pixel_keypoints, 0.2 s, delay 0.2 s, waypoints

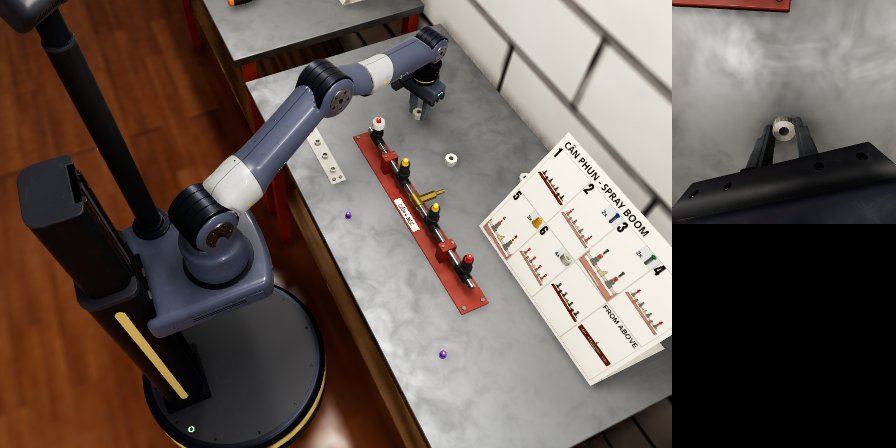R 225 -306 1523, 1 54 84, -69 -61 39, 29. Base. Camera 1130, 0 -54 -84

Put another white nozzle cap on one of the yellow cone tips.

R586275464586332469574323464 B500500500
